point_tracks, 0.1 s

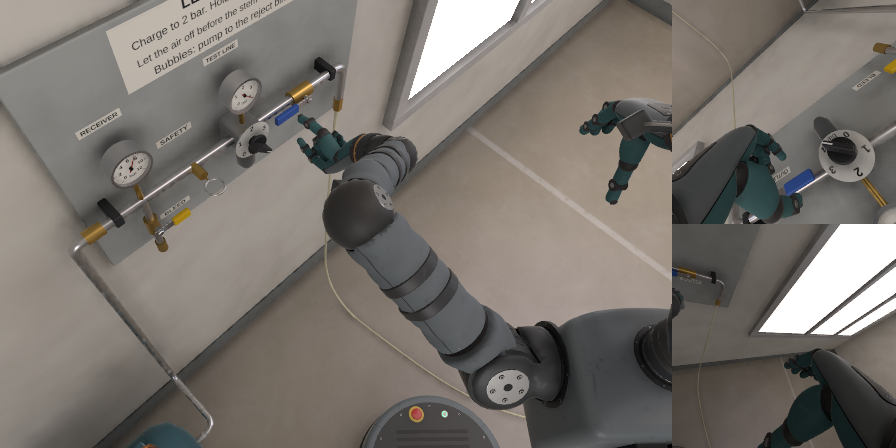R 372 -89 715, -9 49 86, -2 -87 49, 96, tips 15 -12 123, 21 106 124, 4 106 125, -13 107 122, -28 104 102. L -61 -170 950, -72 -64 29, 9 -49 -87, 30, tips 15 -15 124, 15 -78 125, 6 -43 74, -10 -40 67, -22 -39 59. Camera 1866, 9 -49 -87
0: (654.6, 98.9, 0.611)
1: (612.4, 194.0, 0.686)
2: (589.3, 127.1, 0.743)
3: (0.015, -0.012, 0.123)
4: (0.021, 0.106, 0.124)
5: (0.004, 0.106, 0.125)
6: (-0.013, 0.107, 0.122)
7: (-0.028, 0.104, 0.102)
10: (348.9, 170.6, 0.915)
11: (302.8, 122.6, 0.928)
12: (301.9, 140.1, 0.972)
13: (0.015, -0.015, 0.124)
14: (0.015, -0.078, 0.125)
15: (0.006, -0.043, 0.074)
16: (-0.010, -0.040, 0.067)
17: (-0.022, -0.039, 0.059)

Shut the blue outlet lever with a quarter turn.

0: (654.5, 99.2, 0.611)
1: (612.2, 194.2, 0.686)
2: (589.1, 127.2, 0.743)
10: (337.6, 160.5, 0.923)
11: (292.3, 112.7, 0.937)
12: (291.9, 130.7, 0.981)
16: (-0.010, -0.040, 0.066)
17: (-0.021, -0.039, 0.059)
